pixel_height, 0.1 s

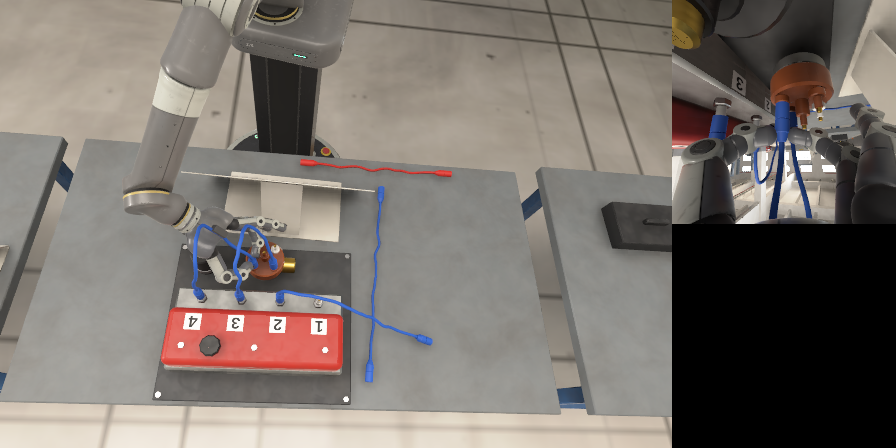R -89 929 331, 71 67 -22, 37 -9 92, 12, tips 0 -21 158, 30 95 176, 0 15 160, -30 95 176. Base. Camera 1055, 10 90 42, 99 -11 0

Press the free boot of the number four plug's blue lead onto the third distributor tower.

R254260126500500500504t500497500i500500500m500502500r500501500 B500500500
